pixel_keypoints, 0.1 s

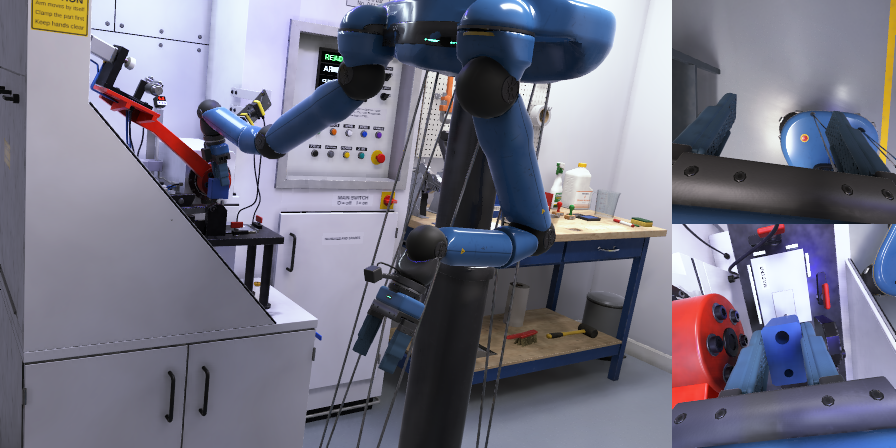R -366 -139 2068, 11 94 34, 53 23 -82, 36. L 70 239 1168, -43 90 -8, -41 -12 90, 94. Base. Camera 1457, 11 -97 -21

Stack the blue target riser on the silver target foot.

R380382500385435493387436507 L565605500 B500500500
